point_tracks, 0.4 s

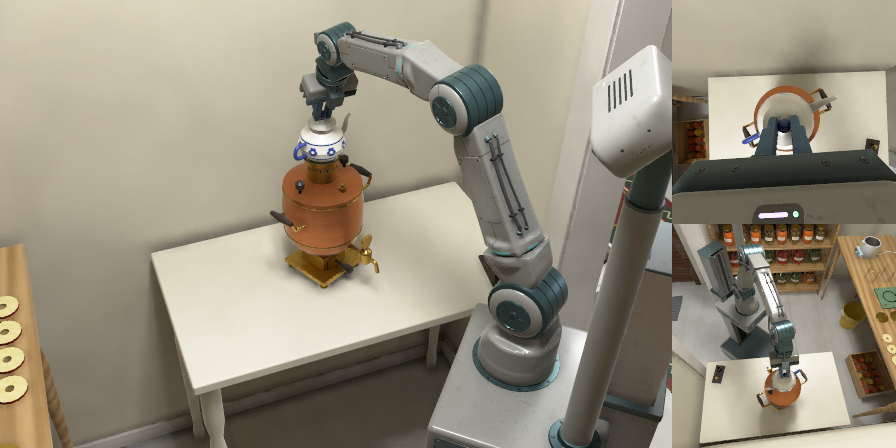R -30 -242 1765, -17 48 86, 91 -26 32, 16. Base. Camera 1356, 0 -78 -62
0: (329.9, 76.9, 1.662)
1: (313.4, 113.8, 1.760)
2: (328.7, 110.3, 1.771)
base: (0.000, 0.000, 0.000)

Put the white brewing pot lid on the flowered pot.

0: (329.9, 81.6, 1.669)
1: (316.9, 117.3, 1.769)
2: (325.3, 115.3, 1.775)
